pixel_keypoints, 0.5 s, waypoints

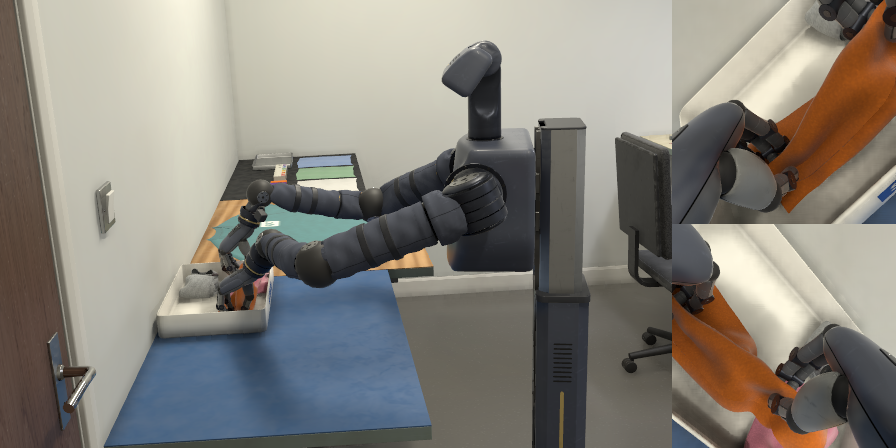R -249 133 2141, 22 92 33, -95 27 -13, 3, tips 15 37 124, 21 56 126, 4 54 125, -13 50 122, -27 51 110. L -243 223 2021, 4 94 33, 98 3 -22, 4, tips 16 -40 122, 21 -59 125, 4 -59 124, -13 -56 122, -28 -57 109. Base. Camera 748, -6 -96 -26

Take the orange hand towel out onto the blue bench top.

R396504500406567499401569499t502515495i499490497m500496498r501499500l500500500 L397552493404619494398619493t501491497i500509497m500503499r500501500l500500500 B500500500
